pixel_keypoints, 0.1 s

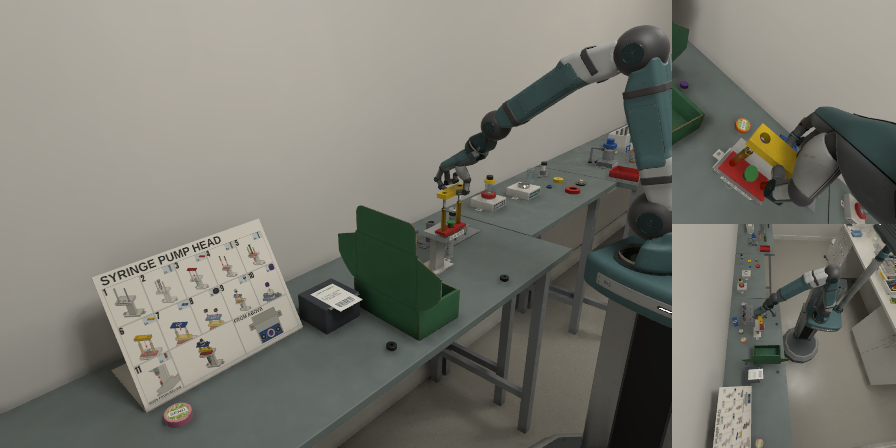R 327 -83 1452, 5 92 39, -68 -25 69, 17, tips 17 25 107, 17 67 108, 6 45 62. Base. Camera 763, -4 -92 -39

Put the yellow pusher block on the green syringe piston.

R616401504617464508611461500t500504498i501494498m500500500 B500500500
